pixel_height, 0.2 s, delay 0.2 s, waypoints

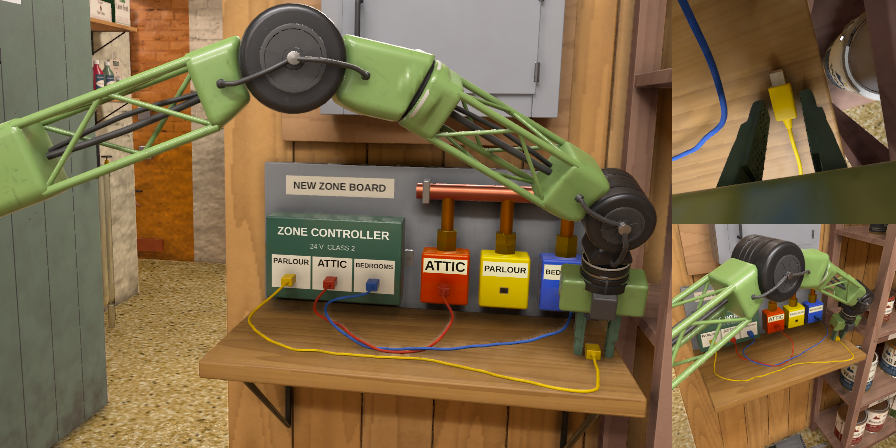R 387 358 974, 8 94 33, 97 1 -25, 32. Base. Camera 365, 0 17 99, 100 -1 0

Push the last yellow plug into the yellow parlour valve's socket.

R591353004500500500468 B500500500
